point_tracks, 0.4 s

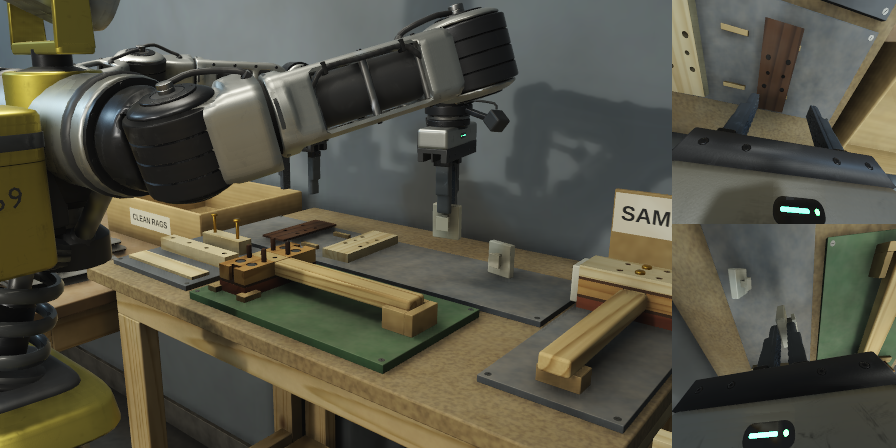R 171 -31 1002, 3 96 27, -55 24 -80, 11. L -73 -77 1299, 1 97 25, -75 -16 64, 67. Base. Camera 1220, -1 -97 -26
0: (447.3, 124.6, 0.970)
1: (450.3, 200.8, 1.014)
2: (442.0, 205.1, 0.990)
10: (296.7, 123.8, 1.269)
11: (282.8, 181.8, 1.327)
12: (314.3, 187.0, 1.271)
base: (0.000, 0.000, 0.000)

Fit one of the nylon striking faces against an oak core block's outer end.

0: (381.7, 122.7, 0.992)
1: (386.5, 197.9, 1.032)
2: (379.6, 200.6, 1.017)
10: (296.6, 123.7, 1.269)
11: (282.8, 181.7, 1.327)
12: (314.2, 187.0, 1.271)
